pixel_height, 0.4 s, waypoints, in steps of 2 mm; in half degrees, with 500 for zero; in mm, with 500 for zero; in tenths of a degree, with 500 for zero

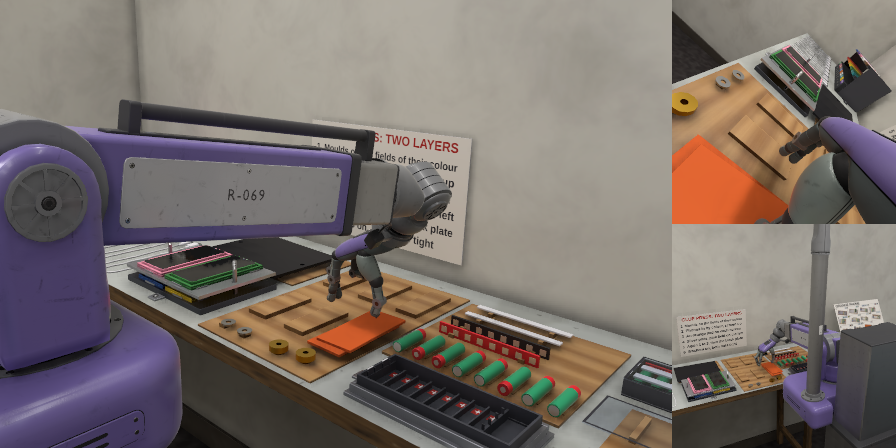R 39 383 930, 2 100 6, -74 -2 68, 71, tips 15 4 122, 23 90 123, 6 91 123, -9 31 78, -18 32 70. Base. Camera 1237, 1 27 96, 100 -2 0

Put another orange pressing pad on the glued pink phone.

R369312420501500498499t500500500i500500500m500500500r500499499l500501500 B500500500
